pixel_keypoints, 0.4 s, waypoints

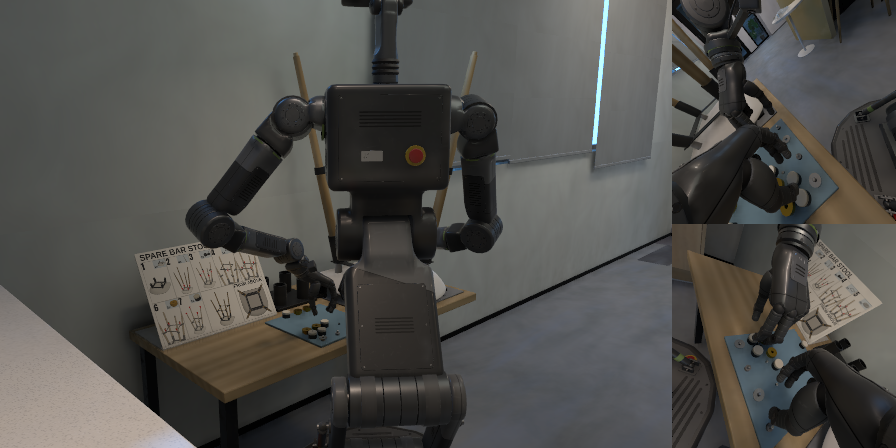R 63 240 1819, 1 98 21, -99 -2 15, 35, tips 15 22 125, 24 72 126, 6 72 125, -10 40 66, -21 39 59. L -41 258 1740, 1 98 20, -83 12 -54, 35, tips 15 -22 124, 24 -71 126, 7 -72 125, -10 -40 66, -21 -39 60. Base. Camera 1266, 0 -98 -21

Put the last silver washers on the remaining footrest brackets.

R514571499524626499504625499t500500500i500500500m500500500r500500500l500500500 L485585494479644496492639493t500500500i500500500m500500500r500500500l500500500 B500500500
